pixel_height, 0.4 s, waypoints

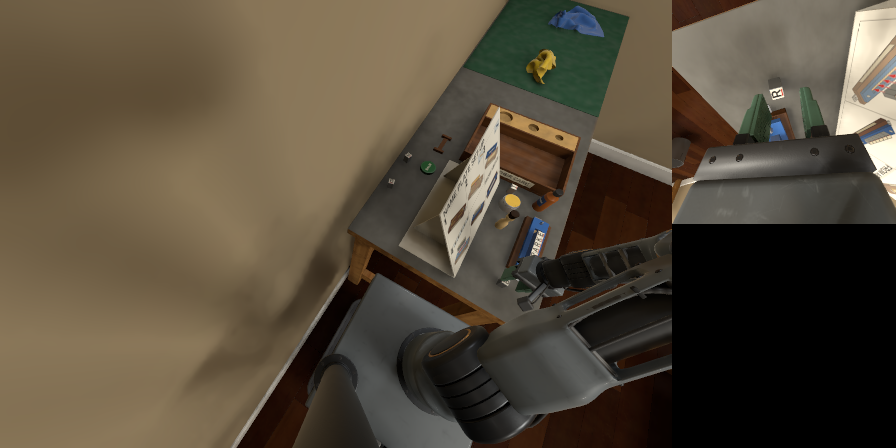R 492 707 163, -15 98 10, -79 -18 59, 38. Base. Head 31 65. Camera 791, 0 90 43, 100 0 0

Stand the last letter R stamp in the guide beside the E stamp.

R511281075501501500500 B500500500 E500500
